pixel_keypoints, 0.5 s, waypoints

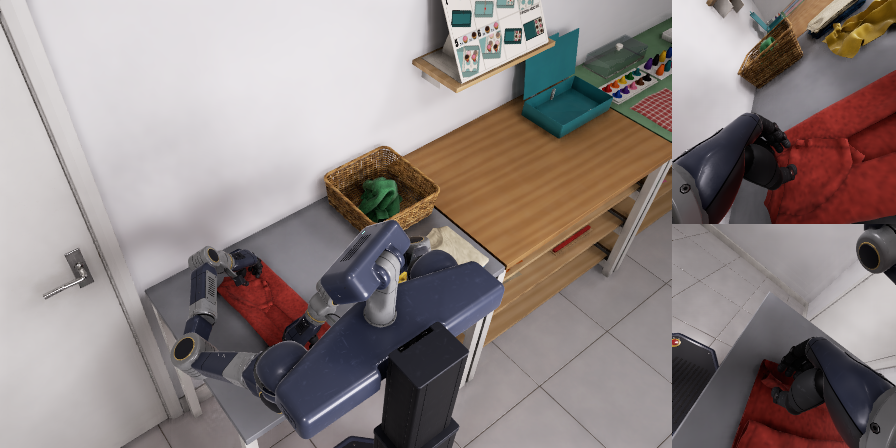R -89 367 1763, 5 66 75, -86 41 -31, 24, tips 15 28 124, 21 67 125, 4 67 125, -12 68 122, -28 70 109. L -261 167 1941, 8 62 78, -65 62 -43, 26, tips 15 -26 125, 21 -67 126, 4 -68 125, -13 -68 122, -27 -70 109. Base. Camera 2389, 0 -69 -73

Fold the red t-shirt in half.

R486626514495663508478665514t499498501i500500500m500500500r500500500l500500500 L397574453401620451408602455t500500500i500500500m500500500r500500500l500500500 B500500500
